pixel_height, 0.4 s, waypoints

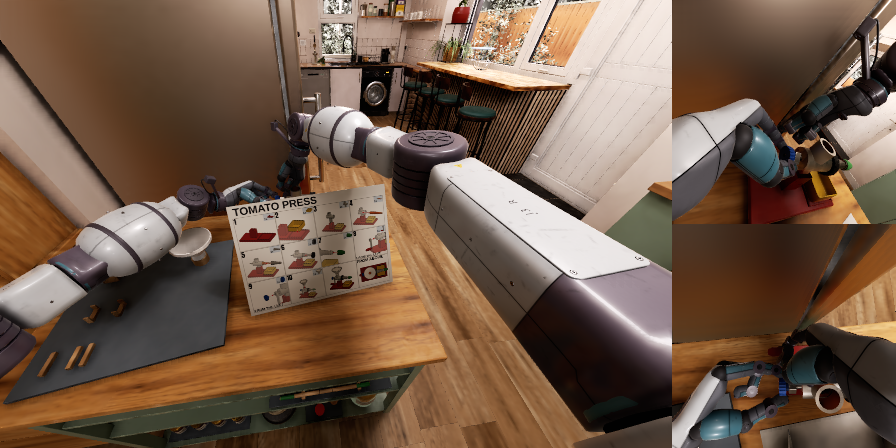R -205 453 681, -51 64 -58, 20 74 64, 0, tips 44 96 117, 41 136 149, 8 50 80. L -220 465 664, 91 42 3, 6 -5 -100, 10, tips 27 -37 153, 23 -80 155, 9 -55 79. Base. Head -10 41. Camera 593, 0 66 76, 100 0 0

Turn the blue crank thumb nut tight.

R278195139499500500500t500500500i498498501m500500500 L274199129484499495490t495465486i508540482m500500500 B500500500
